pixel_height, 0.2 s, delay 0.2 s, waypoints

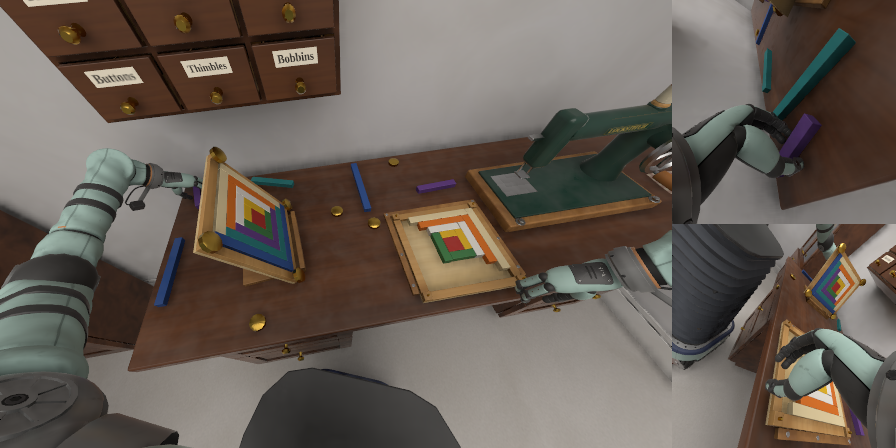R 359 437 131, 0 100 0, -98 0 19, 26, tips 13 20 104, 20 59 105, 6 59 105. L -454 498 479, -12 96 26, -91 0 -42, 32, tips 13 -17 104, 20 -62 105, 5 -62 105. Base. Head 11 41. Camera 514, -3 82 58, 100 4 0

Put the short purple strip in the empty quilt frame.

R536296078500500501499t499500500i500499500m500499500 L196193016500500500484t500492500i500509500m500509500 B501501500 E501500
